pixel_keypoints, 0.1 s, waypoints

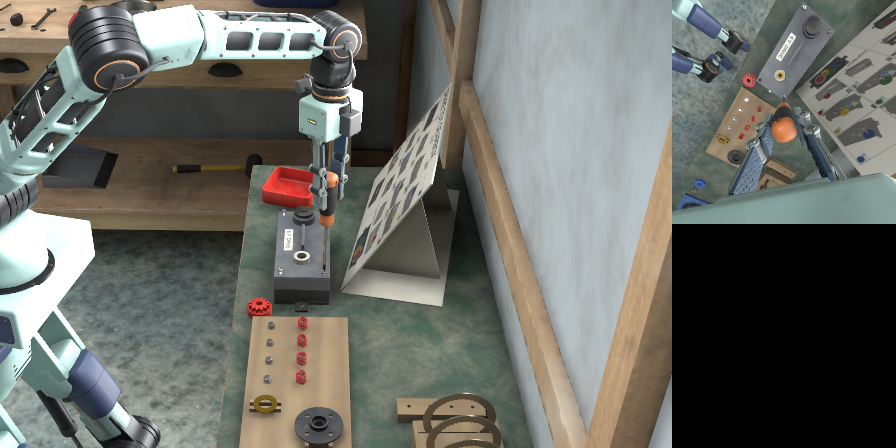R -13 -56 1530, -4 83 55, 63 -41 66, 32. Base. Camera 1051, 3 -83 -56

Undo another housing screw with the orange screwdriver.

R491358498485452508496449490 B500500500
